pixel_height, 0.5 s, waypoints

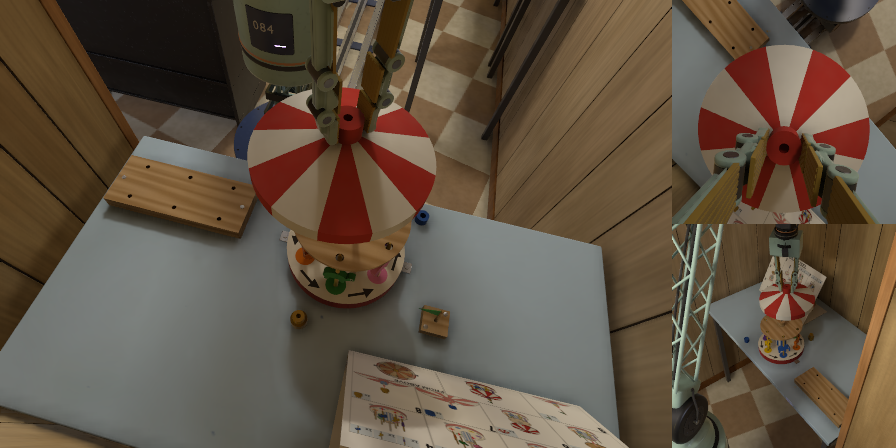R 33 331 329, -2 100 -1, 90 2 44, 38. Camera 733, 5 88 48, 100 -5 0

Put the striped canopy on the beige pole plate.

R366129370501500498493
